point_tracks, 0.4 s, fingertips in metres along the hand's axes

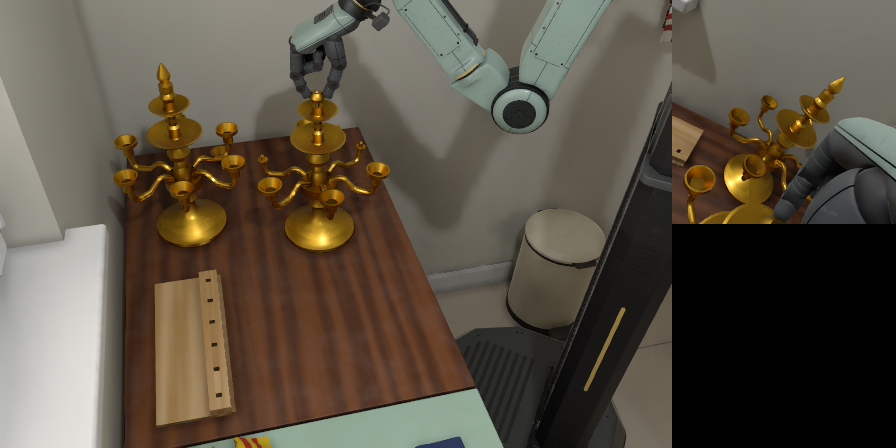R -37 -255 1234, 0 74 67, -100 -2 2, 10, tips 20 35 149, 21 75 150, 9 54 76, -13 51 67. Base. Camera 1009, 0 -74 -68
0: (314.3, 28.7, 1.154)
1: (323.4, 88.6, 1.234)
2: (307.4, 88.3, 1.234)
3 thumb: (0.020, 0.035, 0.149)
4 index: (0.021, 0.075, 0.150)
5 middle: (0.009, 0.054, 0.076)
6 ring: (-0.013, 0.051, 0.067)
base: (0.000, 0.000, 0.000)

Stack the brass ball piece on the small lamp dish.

0: (314.5, 34.2, 1.161)
1: (320.7, 93.4, 1.241)
2: (310.2, 93.2, 1.241)
3 thumb: (0.021, 0.049, 0.145)
4 index: (0.023, 0.063, 0.146)
5 middle: (0.008, 0.053, 0.076)
6 ring: (-0.013, 0.051, 0.068)
base: (0.000, 0.000, -0.001)
